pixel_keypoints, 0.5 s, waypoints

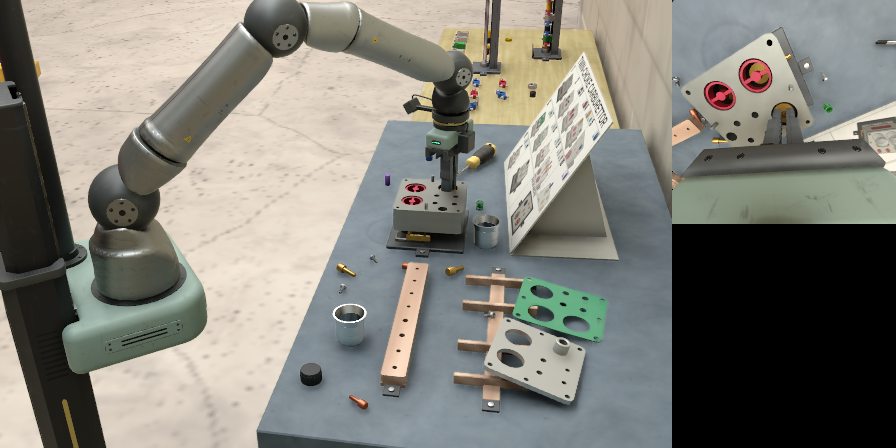R 219 -77 1541, 4 88 46, 56 -41 73, 6. Base. Camera 746, -4 -88 -47

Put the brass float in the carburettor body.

R612358503608447504613442501 B500500500
